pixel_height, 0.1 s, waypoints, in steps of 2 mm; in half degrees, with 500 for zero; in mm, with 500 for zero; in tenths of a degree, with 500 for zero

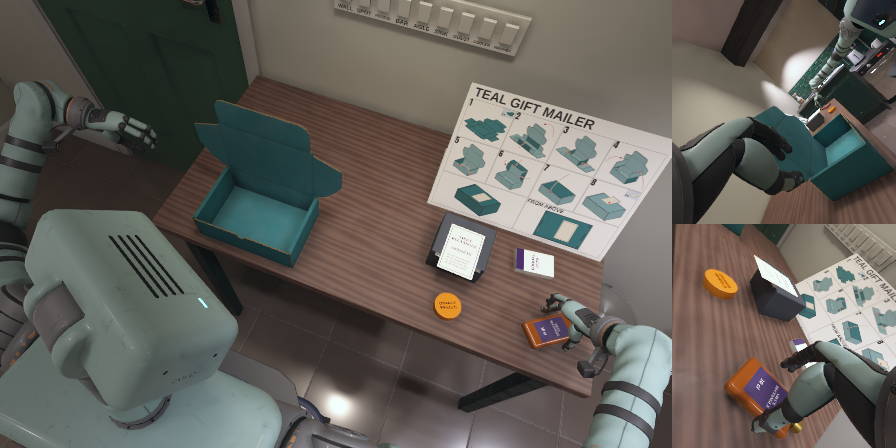R 468 836 240, 0 100 0, -23 0 97, 71, tips 13 -3 105, 17 79 107, 3 83 106. L -385 694 577, 57 82 -7, -81 58 10, 26, tips 12 -20 104, 18 -58 105, 3 -58 105. Base. Camera 1686, 2 87 49, 100 -2 0

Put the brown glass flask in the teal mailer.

R550328412499500500501t500500500i501504498m500500500 L145145496500500501499t501500500i500500500m501501499 B500500500
